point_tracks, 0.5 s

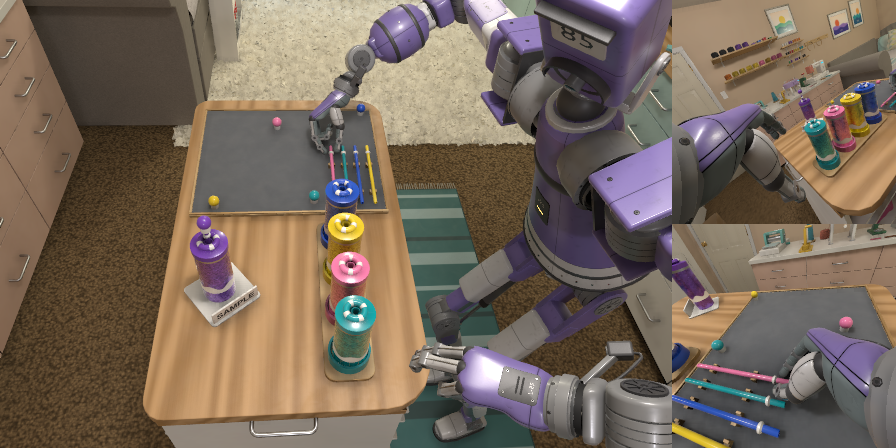R -14 -186 1234, 16 97 18, -99 15 8, 6, tips 15 32 125, 16 61 125, 6 44 75, -10 40 66. L 153 201 658, -33 34 88, 87 47 15, 85, tips 15 4 124, 24 -97 125, 7 -97 125, -10 -40 66. Base. Camera 849, 5 -64 -76
0: (320.8, 97.6, 1.213)
1: (334.3, 146.3, 1.233)
2: (324.0, 148.1, 1.235)
3: (0.015, 0.032, 0.125)
4: (0.016, 0.061, 0.125)
5: (0.006, 0.044, 0.075)
6: (-0.010, 0.040, 0.066)
10: (510.8, 368.3, 0.553)
11: (485.3, 393.5, 0.666)
12: (418.0, 358.8, 0.651)
13: (0.015, 0.004, 0.124)
14: (0.024, -0.097, 0.125)
15: (0.007, -0.097, 0.125)
16: (-0.010, -0.040, 0.066)
base: (0.000, 0.000, 0.000)

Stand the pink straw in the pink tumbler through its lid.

0: (320.9, 97.7, 1.213)
1: (333.2, 146.7, 1.234)
2: (325.2, 148.0, 1.235)
3: (0.014, 0.042, 0.125)
4: (0.016, 0.053, 0.126)
5: (0.006, 0.044, 0.074)
6: (-0.010, 0.041, 0.066)
10: (510.7, 368.4, 0.553)
11: (485.2, 393.6, 0.666)
12: (418.0, 358.9, 0.651)
